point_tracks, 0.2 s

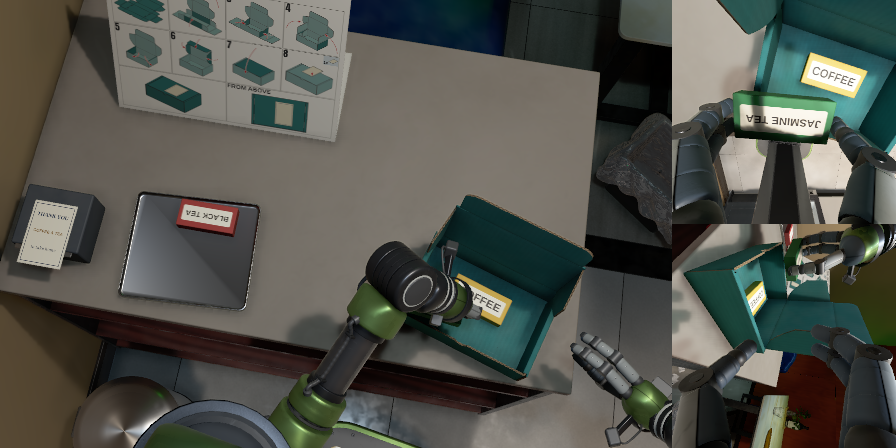R 388 203 1221, -67 -60 44, -22 -41 -89, 60, tips 0 -39 145, 12 38 146, -12 38 147. L 158 128 1259, 1 17 99, 96 29 -6, 100, tips 0 58 146, 12 -59 147, -12 -59 147. Base. Camera 1365, 0 -29 -96
0: (646.8, 405.8, 1.168)
1: (580.7, 358.5, 1.256)
2: (584.1, 345.1, 1.185)
3: (0.000, -0.039, 0.145)
4: (0.012, 0.038, 0.146)
5: (-0.012, 0.038, 0.147)
10: (441.6, 296.4, 1.141)
11: (468.4, 312.7, 1.255)
12: (397.2, 291.0, 1.263)
13: (0.000, 0.058, 0.146)
14: (0.012, -0.059, 0.147)
15: (-0.012, -0.059, 0.147)
base: (0.000, 0.000, 0.000)

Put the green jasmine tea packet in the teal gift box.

0: (647.0, 405.9, 1.168)
1: (580.8, 358.7, 1.256)
2: (584.2, 345.2, 1.185)
3: (0.000, -0.040, 0.145)
10: (476.8, 312.8, 1.139)
11: (497.2, 331.0, 1.251)
12: (437.9, 302.3, 1.264)
13: (0.000, 0.050, 0.147)
14: (0.012, -0.052, 0.148)
15: (-0.012, -0.051, 0.148)
